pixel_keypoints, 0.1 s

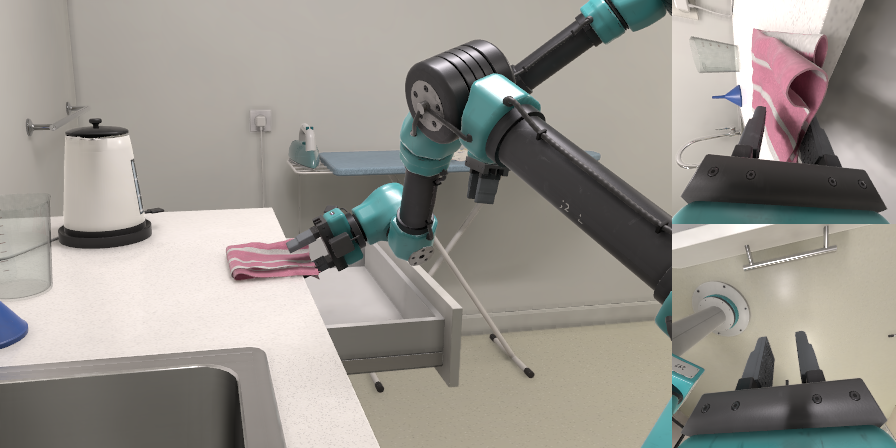R 292 -58 1355, -13 96 23, -20 -26 95, 30. L -64 61 1208, -89 45 -7, 41 86 31, 43. Camera 1289, 0 -97 -26

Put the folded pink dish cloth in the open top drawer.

R654368500 L524505501470560497462539506
